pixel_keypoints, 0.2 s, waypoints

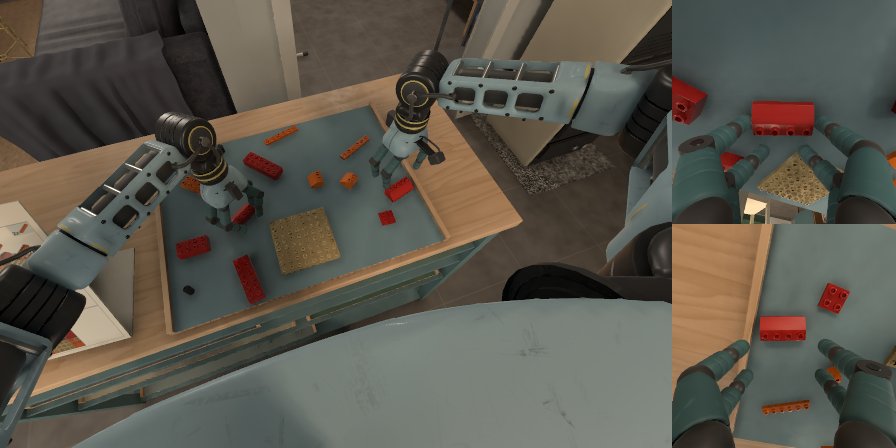R 134 -124 668, 0 45 89, -81 52 -27, 70, tips 19 -43 131, 19 43 131, -19 43 131, -19 -43 131. L -199 -17 658, 17 55 82, 59 -72 36, 63, tips 19 38 131, 19 -41 131, -19 -24 132, -19 24 132. Base. Head -19 63. Camera 1445, 0 -45 -89

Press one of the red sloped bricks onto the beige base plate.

R571356500575400501543431499t500500500i500500500m500500500r500500500 L380425475417466474397498483t500476495i500534492m500527488r500473488 B500500500
